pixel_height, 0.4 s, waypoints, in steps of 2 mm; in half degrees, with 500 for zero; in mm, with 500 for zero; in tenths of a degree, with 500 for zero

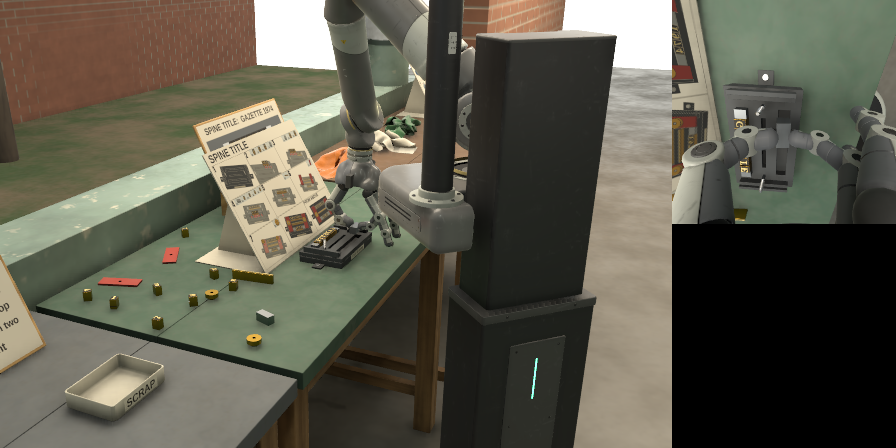R 49 609 1607, -4 100 2, 91 4 -41, 11, tips 0 -19 157, 30 95 176, 0 15 160, -30 97 176. Base. Camera 1462, 0 35 94, 100 0 0

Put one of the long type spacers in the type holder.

R355232419500501500489t500505497i500500500m500490495r500500500 B500500500
